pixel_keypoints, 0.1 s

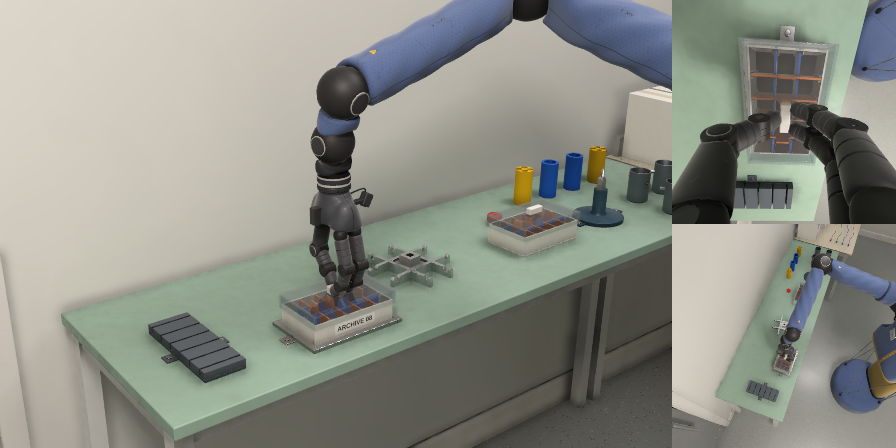R 1 104 1635, 2 93 36, 59 28 -76, 9, tips 0 -15 175, 15 16 177, -15 17 177. Base. Camera 794, -1 -93 -37

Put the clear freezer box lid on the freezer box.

R498501502497589500503595504t500510496i500492497m500492498 B500500500
